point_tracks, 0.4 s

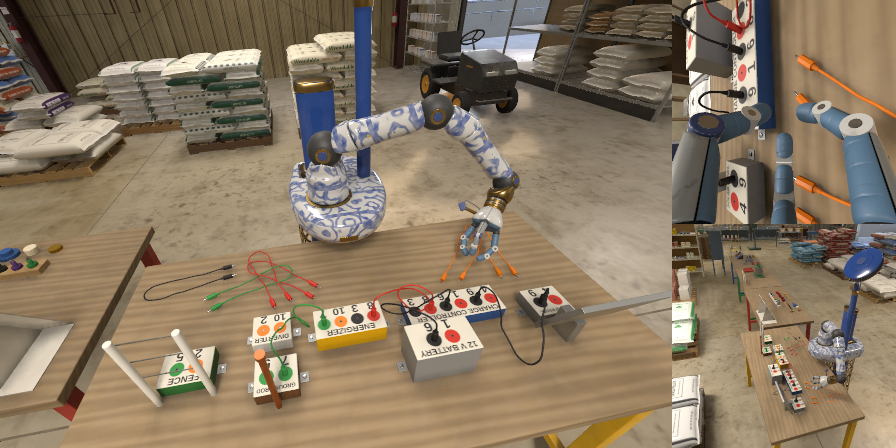R 414 87 911, -47 88 -13, 42 35 84, 29, tips 0 -22 147, 19 11 147, -19 11 147. Base. Camera 714, -6 -80 -60
0: (488.0, 217.2, 0.926)
1: (471.8, 249.7, 0.890)
2: (472.4, 254.0, 0.931)
3: (0.000, -0.022, 0.147)
4: (0.019, 0.011, 0.147)
5: (-0.019, 0.011, 0.147)
base: (0.000, 0.000, 0.000)

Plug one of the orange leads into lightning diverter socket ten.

0: (488.4, 217.2, 0.927)
1: (472.1, 249.6, 0.891)
2: (472.7, 253.9, 0.932)
3: (0.000, -0.022, 0.146)
base: (0.006, -0.035, 0.000)
